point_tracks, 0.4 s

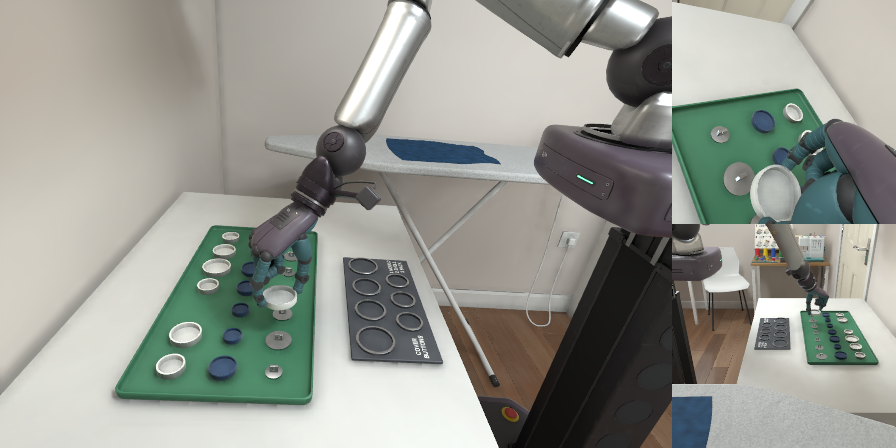R -86 106 589, -6 91 41, -79 21 -57, 31, tips 15 17 124, 15 79 125, 6 45 63, -10 42 56, -22 41 52. Camera 433, 8 -89 -44
0: (279.6, 220.6, 0.540)
1: (293.5, 286.5, 0.604)
2: (264.9, 296.5, 0.575)
3: (0.015, 0.017, 0.124)
4: (0.015, 0.079, 0.125)
5: (0.006, 0.045, 0.063)
6: (-0.010, 0.042, 0.056)
7: (-0.022, 0.041, 0.052)

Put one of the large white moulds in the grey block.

0: (351.7, 228.1, 0.528)
1: (356.1, 296.7, 0.585)
2: (339.0, 305.1, 0.564)
3: (0.015, 0.025, 0.123)
4: (0.016, 0.071, 0.124)
6: (-0.011, 0.044, 0.055)
7: (-0.022, 0.042, 0.051)
